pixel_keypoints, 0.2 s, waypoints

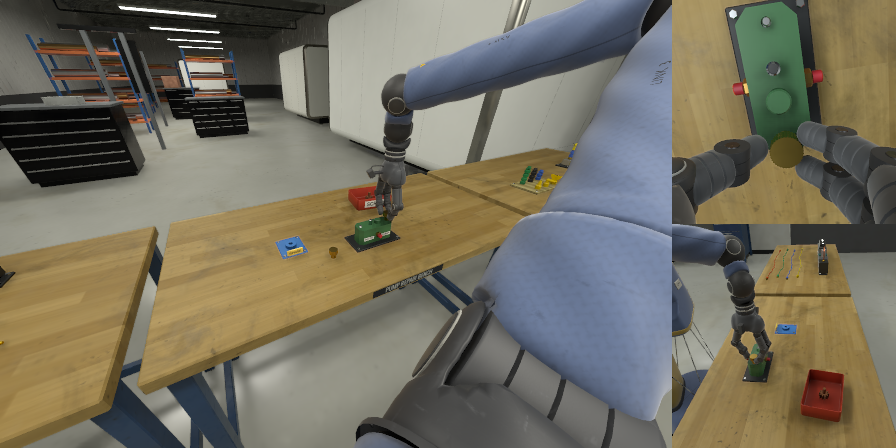R 174 -43 792, 0 85 53, -24 -51 82, 23, tips 0 -25 176, 15 20 178, -15 21 178. Camera 477, 0 -85 -52

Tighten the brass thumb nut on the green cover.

R555429500557484499545475501t500496500i500509499m500507500
